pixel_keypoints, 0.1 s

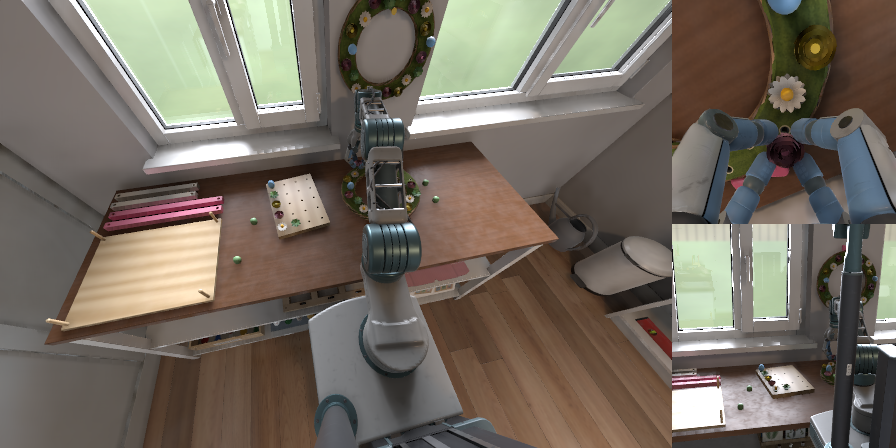R 98 -264 967, 0 57 82, -46 -73 51, 27, tips 0 -21 156, 22 0 157, 0 25 157, -24 0 157. Base. Camera 1490, 0 -57 -82

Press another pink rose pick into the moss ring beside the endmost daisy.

R524376513523414516520408508t500515492i475500487m499475487r521500489 B500500500
